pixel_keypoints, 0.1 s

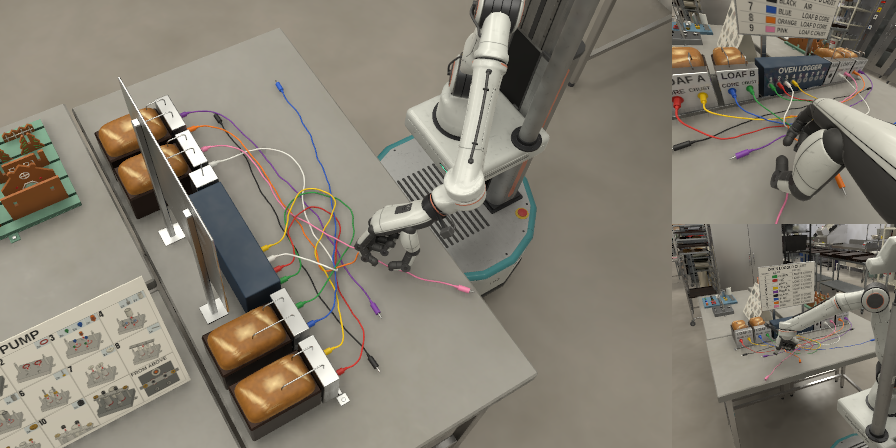R 111 104 1719, -15 81 57, -96 -26 11, 9, tips 24 44 154, 25 89 157, 9 61 105, -14 57 94, -30 55 84. Base. Camera 1583, 4 -51 -86

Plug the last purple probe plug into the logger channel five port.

R550507498551570498536568497t500500500i500500500m500500500r500500500l500500499 B500500500
